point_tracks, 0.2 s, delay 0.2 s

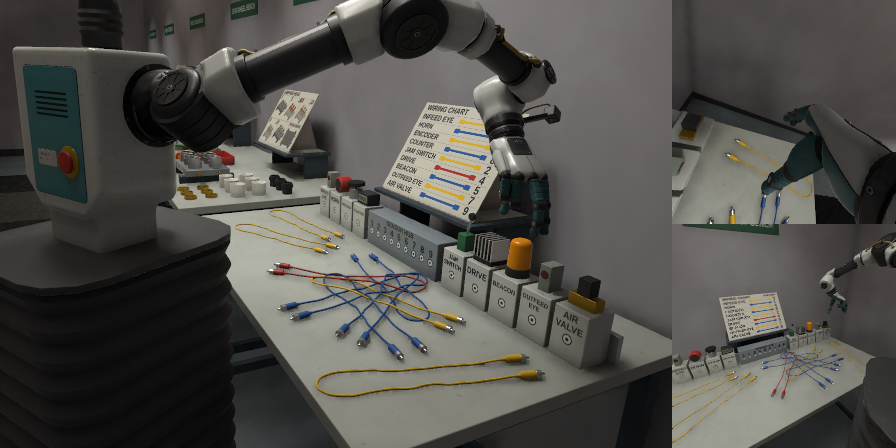R 319 -11 889, -3 96 29, 18 29 -94, 96, tips 15 -12 123, 23 106 124, 6 106 125, -10 40 66, -22 39 60. Base. Camera 522, 3 -96 -29
0: (529.9, 147.4, 0.854)
1: (503.7, 207.9, 0.943)
2: (538.6, 227.0, 0.834)
3: (0.015, -0.012, 0.123)
4: (0.023, 0.106, 0.124)
5: (0.006, 0.106, 0.125)
6: (-0.010, 0.040, 0.066)
7: (-0.022, 0.039, 0.060)
base: (0.000, 0.000, 0.000)

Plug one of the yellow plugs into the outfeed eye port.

0: (526.8, 168.8, 0.865)
1: (501.1, 226.6, 0.954)
2: (535.2, 247.8, 0.846)
6: (-0.010, 0.041, 0.067)
7: (-0.021, 0.040, 0.061)
